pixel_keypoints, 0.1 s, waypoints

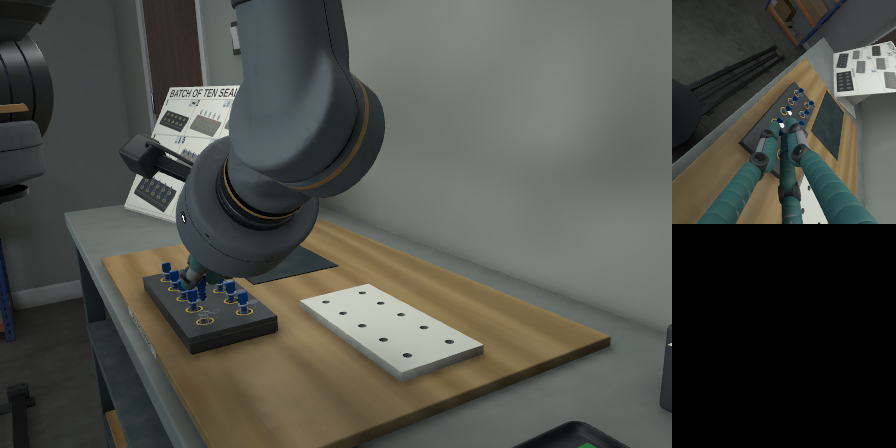R -138 48 595, -41 37 84, -33 -91 24, 13. Base. Camera 278, -4 -97 -25

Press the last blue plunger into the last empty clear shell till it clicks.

R396512502369594502362556500 B500500500
